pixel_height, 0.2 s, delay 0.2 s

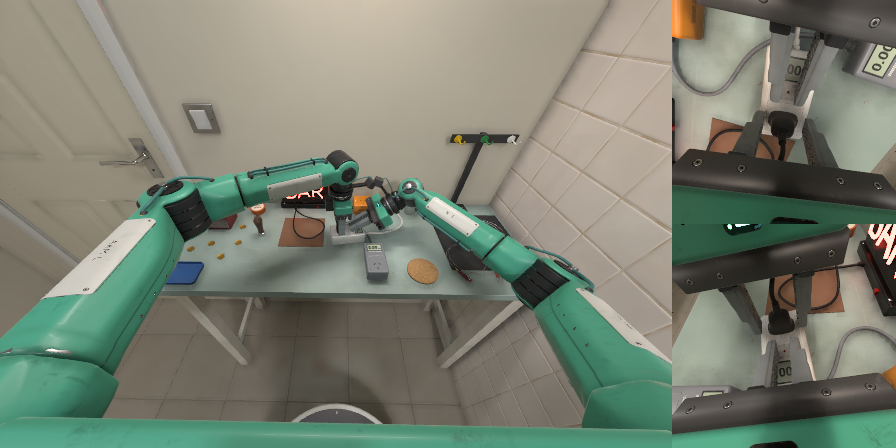R 53 506 527, -83 55 -10, -13 -1 99, 14. L 14 500 520, 0 100 1, 13 1 -99, 46. Camera 561, 0 69 73, 100 0 0

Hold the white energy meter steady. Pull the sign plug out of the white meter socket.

R351229036500500496500 L339224060500500500456
